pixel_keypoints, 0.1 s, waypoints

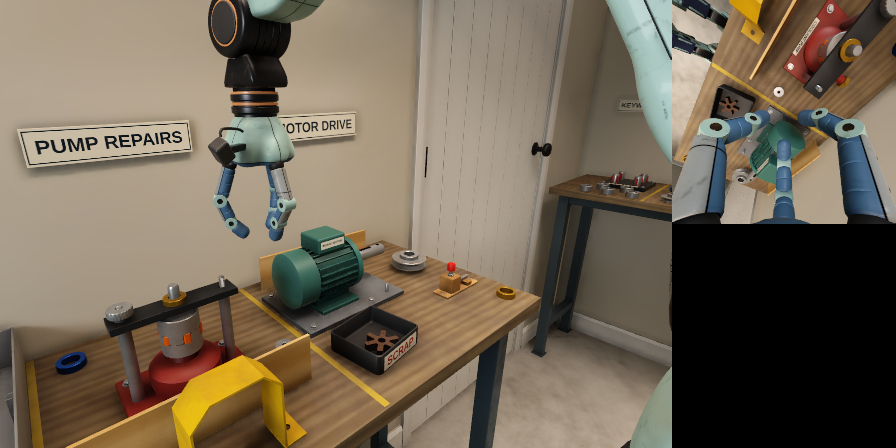R -102 3 540, 0 95 31, -71 -22 67, 38, tips 0 -27 146, 23 13 146, -23 13 146. Base. Camera 390, -2 -95 -31

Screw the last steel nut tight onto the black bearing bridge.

R436419545457545561426536525t500501499i499500500m500500500 B500501500
